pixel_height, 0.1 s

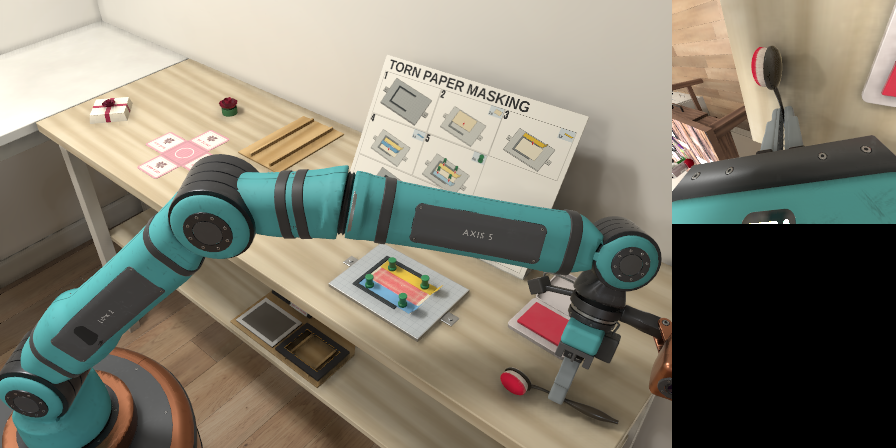R 293 782 571, -29 90 -33, 46 43 77, 4. Camera 808, -2 63 78, 100 4 0

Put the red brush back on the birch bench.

R557392022500500500496
